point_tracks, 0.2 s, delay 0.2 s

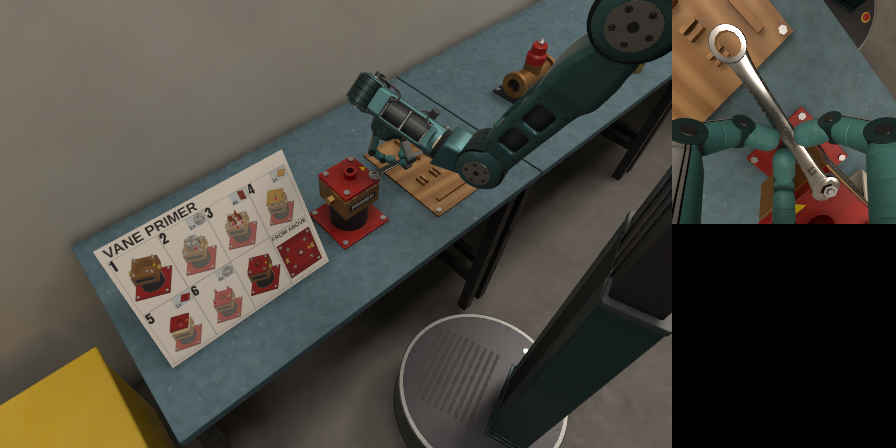R 152 -148 1122, 22 69 69, -56 67 -49, 14, tips 0 -13 135, 15 9 137, -13 7 135. Base. Camera 950, -2 -62 -78
0: (391.5, 119.0, 1.039)
1: (401.7, 156.8, 1.131)
2: (394.8, 165.4, 1.114)
3: (0.000, -0.013, 0.135)
4: (0.015, 0.009, 0.137)
5: (-0.013, 0.007, 0.135)
base: (0.000, 0.000, 0.000)

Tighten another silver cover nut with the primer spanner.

0: (395.2, 116.4, 1.043)
1: (403.8, 155.9, 1.132)
2: (399.7, 161.1, 1.122)
3: (0.000, -0.012, 0.135)
4: (0.010, 0.006, 0.133)
5: (-0.010, 0.006, 0.133)
